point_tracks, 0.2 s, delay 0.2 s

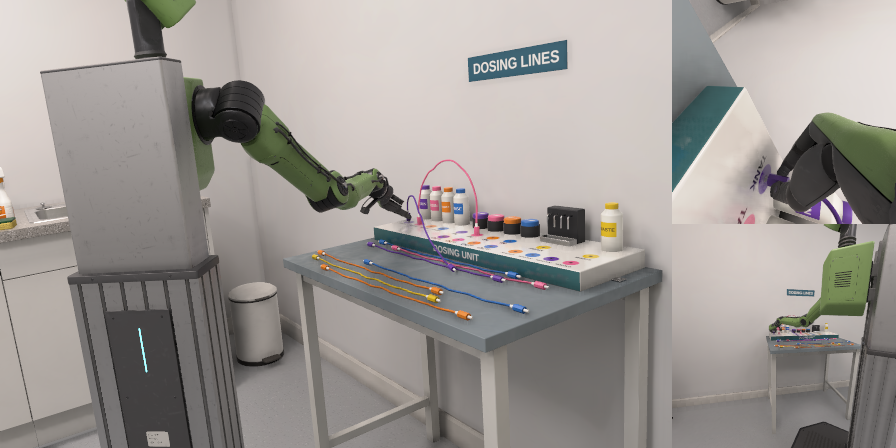R 229 -29 1836, 83 50 25, -22 -12 97, 1, tips 16 35 124, 16 58 125, 7 45 63, -10 43 55. Base. Camera 1220, -9 -98 -19
0: (375.6, 195.3, 1.806)
1: (406.5, 214.6, 1.826)
2: (404.3, 213.9, 1.847)
3: (0.016, 0.035, 0.124)
4: (0.016, 0.058, 0.125)
5: (0.007, 0.045, 0.063)
6: (-0.010, 0.043, 0.055)
base: (0.000, 0.000, 0.000)

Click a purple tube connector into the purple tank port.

0: (375.6, 194.6, 1.807)
1: (406.6, 214.2, 1.824)
2: (404.0, 213.6, 1.848)
3: (0.016, 0.033, 0.124)
4: (0.016, 0.060, 0.125)
6: (-0.010, 0.043, 0.056)
